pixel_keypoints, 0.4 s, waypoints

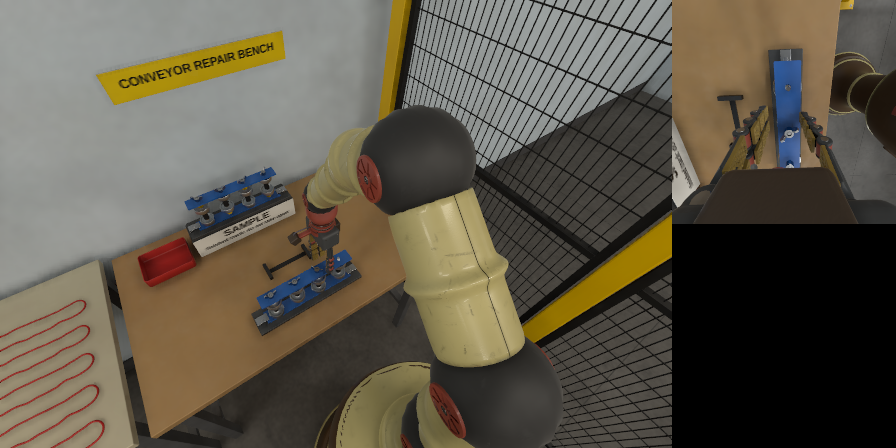R -37 109 918, -1 62 78, 55 66 -52, 50. Base. Camera 938, 0 -62 -78

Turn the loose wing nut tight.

R475528485471550487483576486 B500500500
